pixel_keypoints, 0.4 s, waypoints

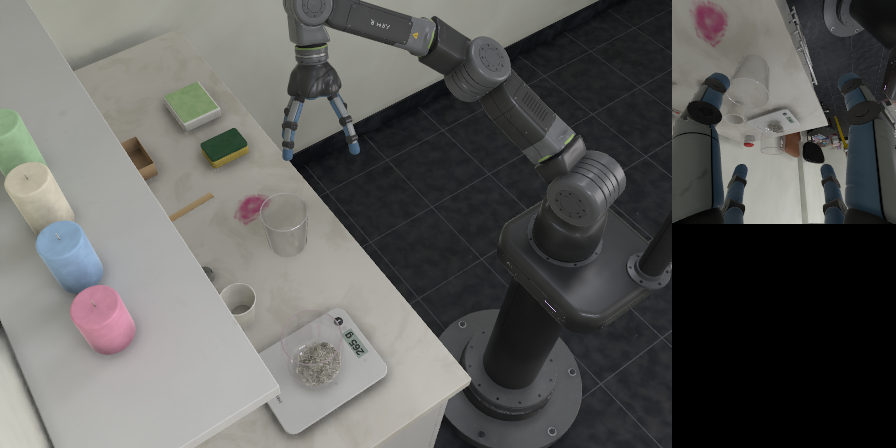R -32 -160 1291, 7 90 42, 76 23 -61, 150, tips 0 -86 147, 86 0 147, 0 86 147, -86 0 147. Camera 1193, -2 -58 -81

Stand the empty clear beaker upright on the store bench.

done
